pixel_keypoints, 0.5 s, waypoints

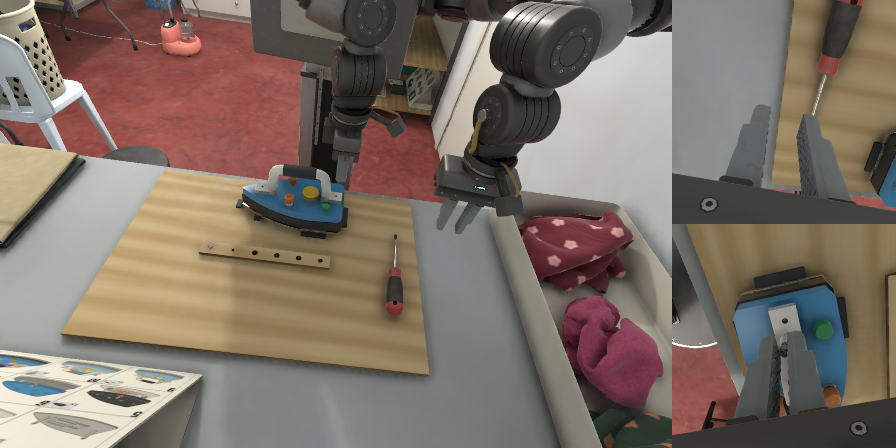R 11 -105 677, -11 65 75, -7 75 -66, 8. L 197 -1 566, -11 65 75, -98 -21 3, 22. Camera 1367, 11 -65 -75

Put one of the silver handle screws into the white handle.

R510374551503439540502449548 L644418500601494500625502500
